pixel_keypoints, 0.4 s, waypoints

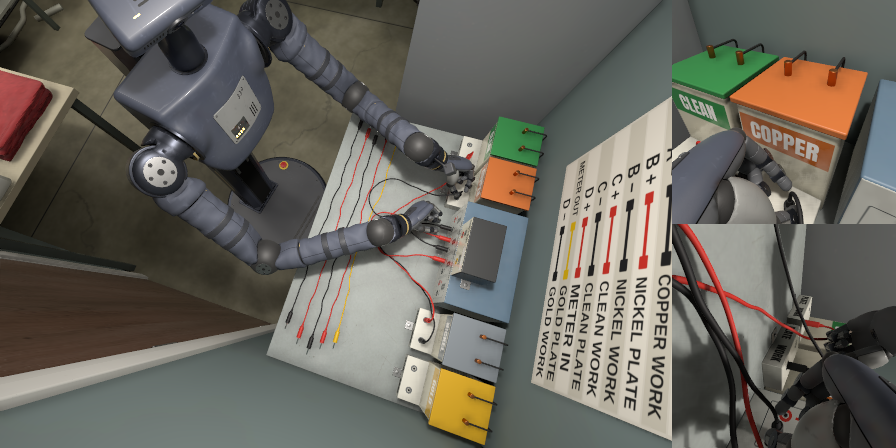R 293 1 934, 81 39 44, 32 -92 23, 6, tips 16 32 125, 16 62 126, 7 44 69, -10 40 61, -21 39 56. L 367 -97 929, 30 70 65, -89 45 -7, 6, tips 15 -32 124, 16 -63 125, 7 -43 74, -10 -40 66, -22 -40 58. Base. Camera 975, -5 -26 -97

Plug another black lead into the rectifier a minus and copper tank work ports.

R570474500598503501599495499t499506500i500493500m500500505r500500505l500500504 L620398502621451502625447501t500496500i500506500m500500500r500500500l500501501 B500500500
